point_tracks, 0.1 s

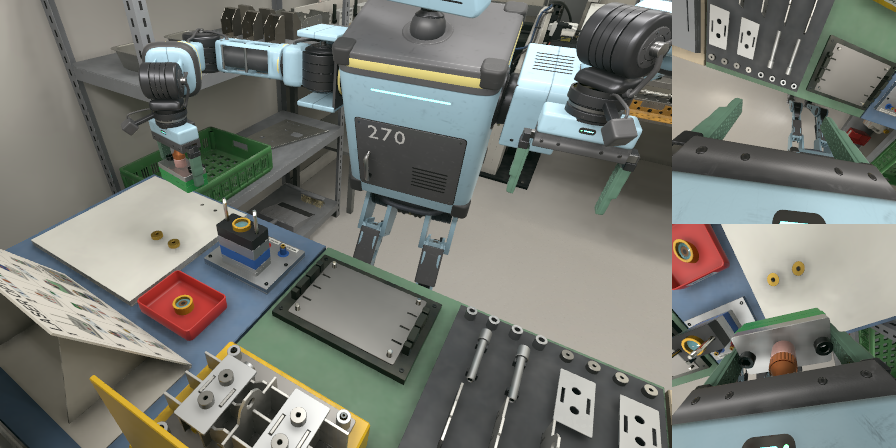R -353 -120 913, -3 80 60, -79 -39 48, 104. L 322 -45 577, -4 79 61, -91 -28 31, 110. Base. Camera 648, 3 -79 -61
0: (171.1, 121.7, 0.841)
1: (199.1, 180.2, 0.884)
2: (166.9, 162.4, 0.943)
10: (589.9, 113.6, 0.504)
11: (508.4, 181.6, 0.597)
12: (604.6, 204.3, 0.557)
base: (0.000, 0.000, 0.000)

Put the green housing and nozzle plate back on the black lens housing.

0: (180.3, 118.5, 0.800)
1: (209.1, 179.1, 0.846)
2: (174.8, 162.2, 0.899)
10: (590.5, 113.8, 0.504)
11: (508.8, 181.7, 0.597)
12: (605.1, 204.6, 0.556)
